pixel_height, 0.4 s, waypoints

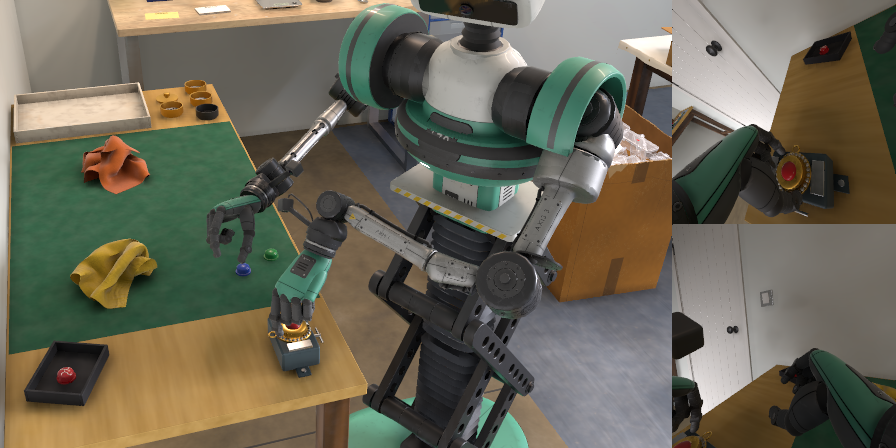R -180 846 1243, 2 57 -82, -80 -48 -35, 21, tips 15 22 124, 15 73 126, 6 43 74, -10 40 66, -22 39 60. L -58 915 1135, 0 100 3, 59 -2 80, 38, tips 15 -11 124, 15 -83 125, 6 -44 74, -10 -40 66, -21 -39 59. Base. Camera 983, 1 53 85, 100 -2 0

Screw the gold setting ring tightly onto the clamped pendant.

R229252137500500500499t500500500i500500500m500500500r500500500l500500500 L292321063498469498501t500500500i500499500m500500499r500500500l500500500 B500500500
